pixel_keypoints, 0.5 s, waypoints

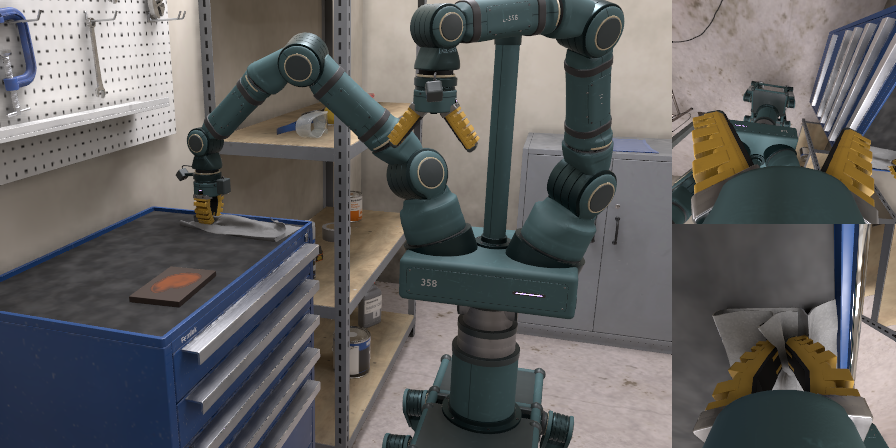R -316 -14 1700, 0 96 29, 38 -27 88, 1. L 162 -126 1134, 0 96 29, -95 -9 30, 87. Camera 604, 0 -96 -29

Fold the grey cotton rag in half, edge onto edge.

R366425487368497489370494485 L598277500562383501628389499
